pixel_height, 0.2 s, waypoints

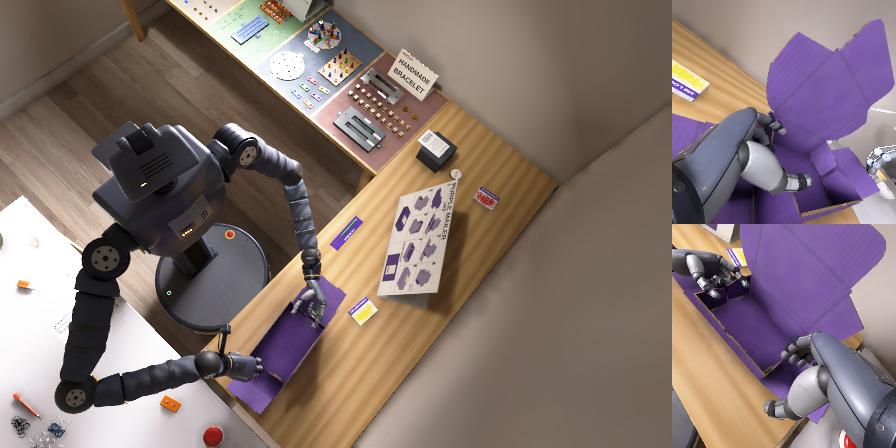R -134 1545 112, -11 97 22, 96 16 -24, 67, tips 15 7 125, 21 88 126, 4 89 125, -12 88 122, -27 89 109. L 55 1616 252, -54 14 -83, -84 1 54, 45, tips 27 -6 125, 20 -88 126, 6 -43 72, -10 -41 64, -21 -39 58. Base. Camera 1683, 10 93 35, 99 -10 0

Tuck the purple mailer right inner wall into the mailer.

R242359135502518494496t500503500i500498500m500498500r500498500l500499500 L304317051502499502504t489502500i495497499m500500499r500500499l499500499 B499500500
